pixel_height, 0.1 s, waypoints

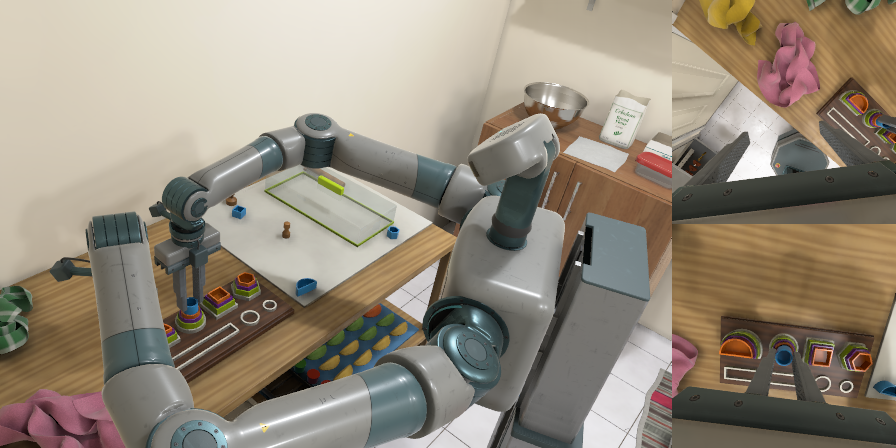R -212 931 987, 0 100 0, 68 0 73, 31. L -239 797 679, 1 100 0, -13 0 99, 128. Base. Camera 1023, 6 58 81, 99 -11 0

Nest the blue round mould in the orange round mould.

R189303080500499500490 L133366226 B500500500
